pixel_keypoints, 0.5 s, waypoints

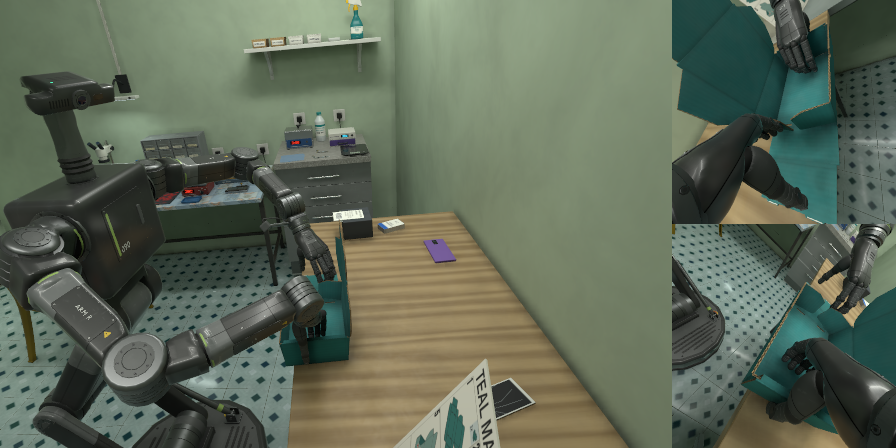R -71 301 939, 9 94 32, -5 -32 95, 64, tips 15 8 124, 21 91 125, 4 84 125, -12 82 122, -27 84 109. L -71 157 1174, 9 89 44, -59 -31 75, 96, tips 15 12 123, 20 -106 124, 4 -106 125, -13 -107 121, -28 -104 103. Base. Camera 1548, -8 -90 -44

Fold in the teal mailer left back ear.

R464624507469704506470676499t499502500i500499500m500500500r500501500l500500500 L468542442460585441487607448t500500500i501502501m501499499r500500500l500499499 B500500500
